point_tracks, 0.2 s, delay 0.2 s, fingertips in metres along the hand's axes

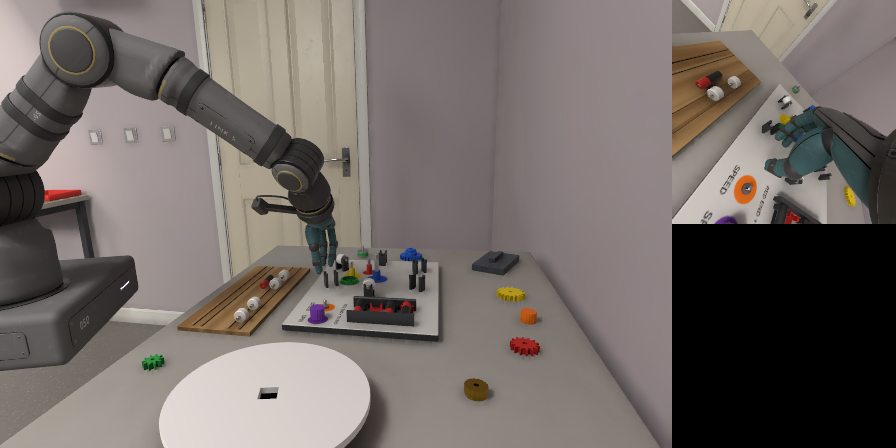R -24 72 760, 5 97 22, 33 -22 92, 28, tips 13 19 105, 20 59 105, 5 59 105. Base. Camera 319, -5 -97 -22
0: (318.1, 197.8, 0.733)
1: (317.3, 266.8, 0.738)
2: (326.5, 258.7, 0.781)
3 thumb: (0.013, 0.019, 0.105)
4 index: (0.020, 0.059, 0.105)
5 middle: (0.005, 0.059, 0.105)
base: (0.000, 0.000, 0.000)

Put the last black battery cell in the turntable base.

0: (291.0, 195.6, 0.774)
1: (298.7, 260.6, 0.779)
2: (291.5, 254.1, 0.822)
3 thumb: (0.013, 0.019, 0.104)
5 middle: (0.005, 0.060, 0.105)
